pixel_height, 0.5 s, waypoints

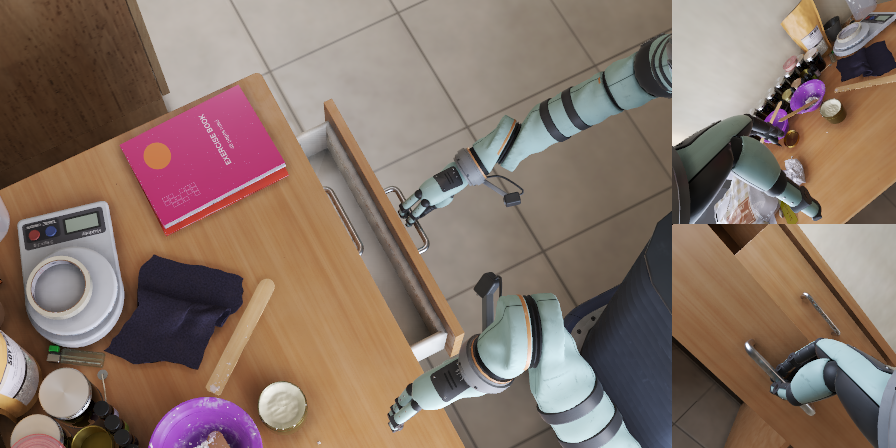R 74 1744 664, -51 82 -26, -73 -57 -37, 0, tips 13 36 104, 20 47 106, 3 45 106. L 74 1300 268, 1 100 0, 89 -1 45, 81, tips 13 10 103, 18 -89 104, 3 -89 105. Camera 1791, -3 94 35, 100 3 0

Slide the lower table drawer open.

R470187047500500500500t504526485i496479489m501488494 L432397491500500500500
